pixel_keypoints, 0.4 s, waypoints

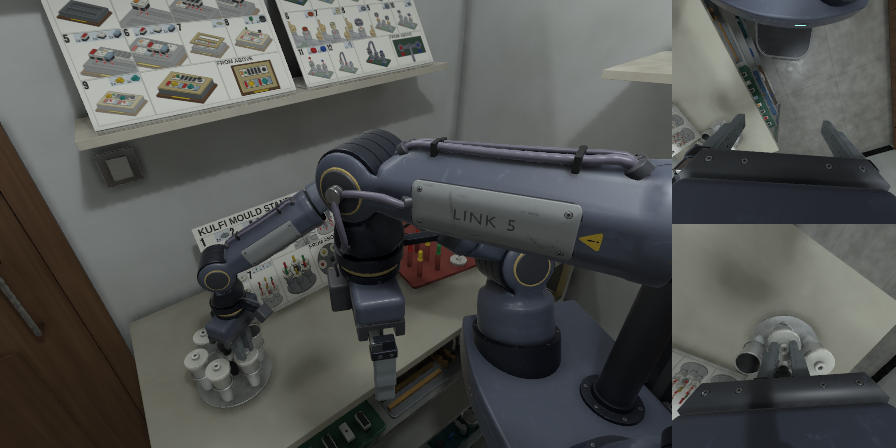R -197 271 764, 8 85 51, -39 50 -77, 16. L 46 147 433, 9 85 51, 11 50 -86, 110. Base. Camera 727, -9 -85 -51

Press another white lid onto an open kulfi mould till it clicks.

R395625500415674506402699493 L533561500548749500527621500 B500500500
